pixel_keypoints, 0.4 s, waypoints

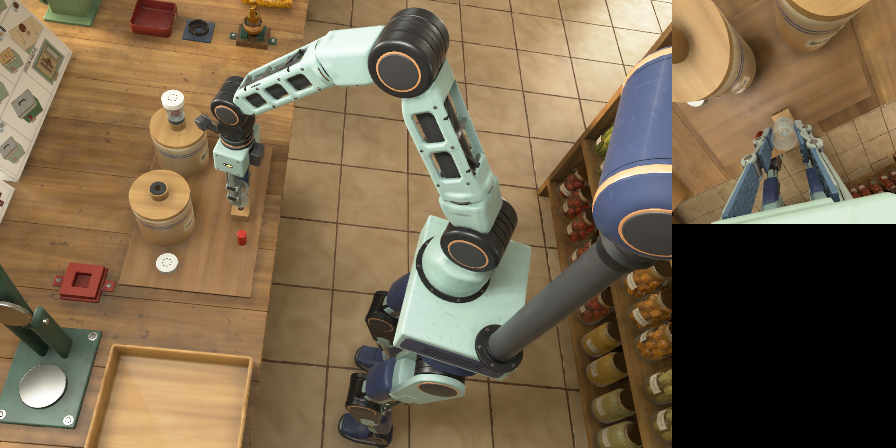R -210 -76 1213, -12 49 87, 28 -82 50, 36. Base. Camera 1147, 12 -49 -86

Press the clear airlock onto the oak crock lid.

R390355421388424429397398426 B500500500
